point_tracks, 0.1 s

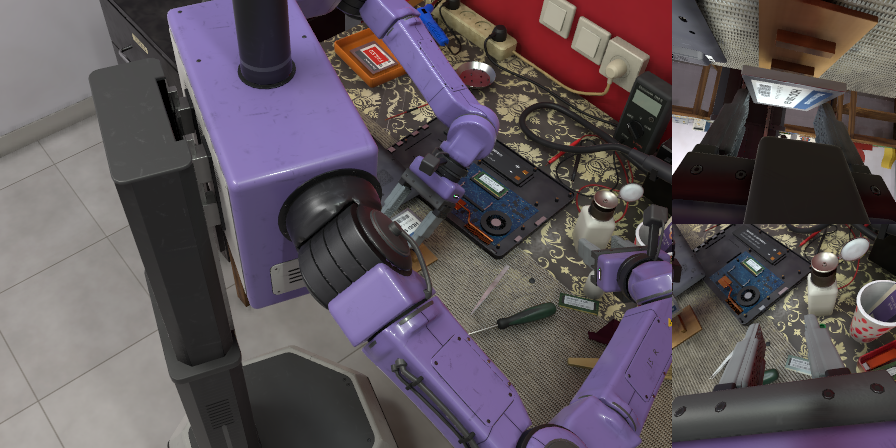R 411 37 1148, -8 -27 96, 99 -9 6, 41. L 112 7 1302, -57 78 26, 61 62 -50, 69. Base. Camera 1096, -1 -63 -78
0: (636.5, 272.8, 1.033)
1: (580.6, 248.5, 1.146)
2: (619.1, 244.9, 1.150)
10: (440.4, 172.8, 1.271)
11: (415.3, 242.9, 1.280)
12: (382.5, 211.6, 1.324)
base: (0.000, 0.000, 0.000)

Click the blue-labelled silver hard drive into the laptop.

0: (635.9, 272.4, 1.034)
1: (580.1, 248.2, 1.147)
2: (618.7, 244.6, 1.151)
10: (432.5, 134.3, 1.301)
11: (430.8, 205.6, 1.321)
12: (390.4, 190.0, 1.342)
